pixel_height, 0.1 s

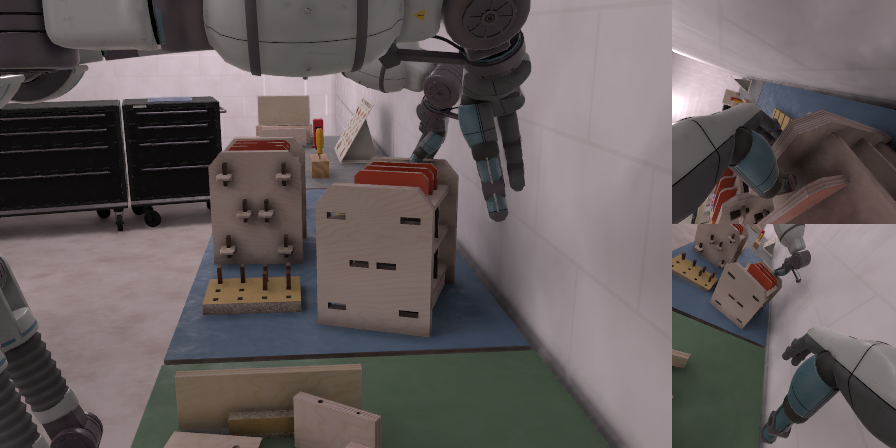R 195 180 797, 20 98 -3, 30 -3 95, 112, tips 21 -8 153, 34 124 154, 9 124 154. L 168 306 1561, -50 86 7, -27 -7 -96, 42, tips 21 -27 153, 34 -89 155, 9 -89 155. Base. Camera 565, 0 26 96, 100 1 0

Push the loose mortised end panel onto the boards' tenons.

R501190385500500500499t500500500i500500500m500501500 L409171260500500500492t500496500i500506500m500504500 B500500500
